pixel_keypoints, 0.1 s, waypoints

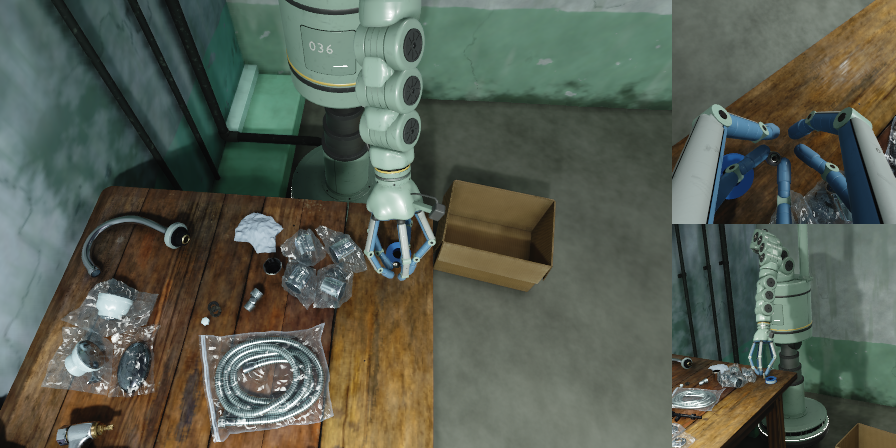R 121 88 821, 13 84 53, -98 2 21, 25, tips 0 -18 190, 17 -5 190, 10 14 190, -12 17 191, -20 -7 191. Camera 833, -4 -50 -87

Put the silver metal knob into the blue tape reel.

R561473515573551515554551513t500499500i501500500m501501499r502497499l503501499
